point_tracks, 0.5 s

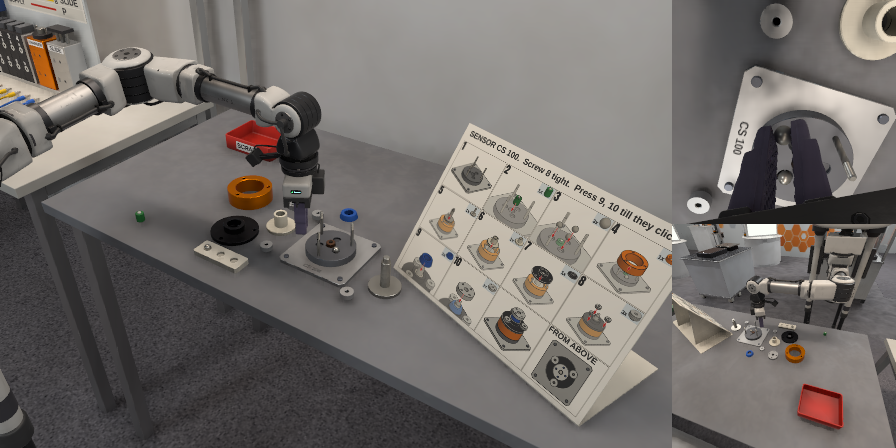R -65 1 1094, 0 82 57, 6 -57 82, 12. Base. Camera 693, 0 -82 -57
0: (298.2, 168.2, 1.026)
1: (299.8, 228.6, 1.081)
2: (301.6, 218.9, 1.108)
base: (0.000, 0.000, 0.000)

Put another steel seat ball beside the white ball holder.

0: (232.3, 177.2, 1.025)
1: (237.0, 236.5, 1.082)
2: (239.9, 227.8, 1.105)
